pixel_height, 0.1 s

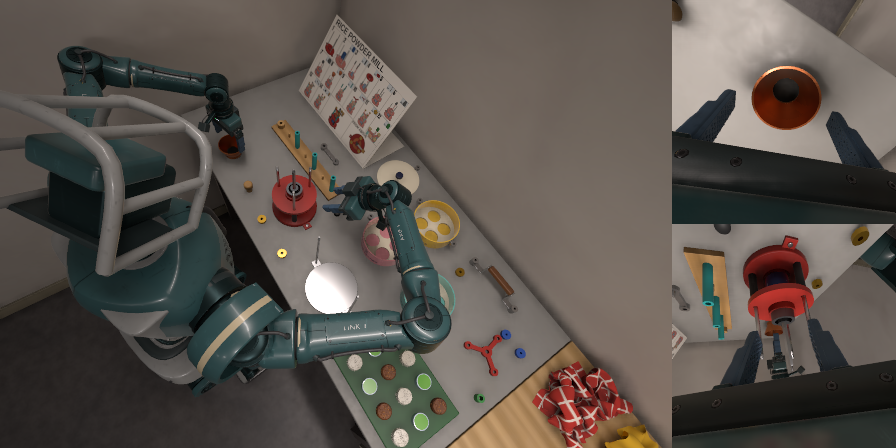R 68 834 472, -62 71 33, -46 0 -89, 52. L -262 941 742, -1 100 -1, -74 0 67, 102. Base. Camera 1020, 8 90 43, 100 -9 0

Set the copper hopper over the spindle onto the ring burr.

R339202186500500500500 L228137076502501499500 B500500500
